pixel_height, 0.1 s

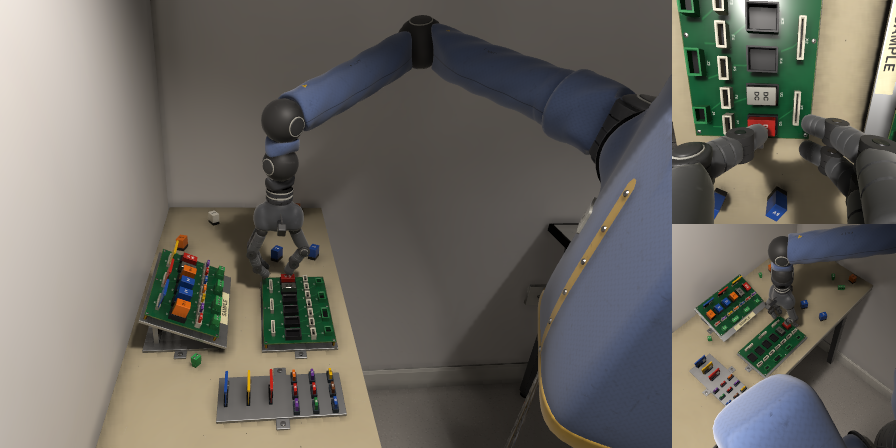R -91 685 1045, -1 100 0, -99 -1 -12, 34, tips 0 -29 177, 15 28 178, -15 28 178. Base. Camera 748, 3 47 88, 100 -7 0

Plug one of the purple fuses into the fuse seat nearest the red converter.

R276265068500499500480t500512500i500489500m500489500 B500500500
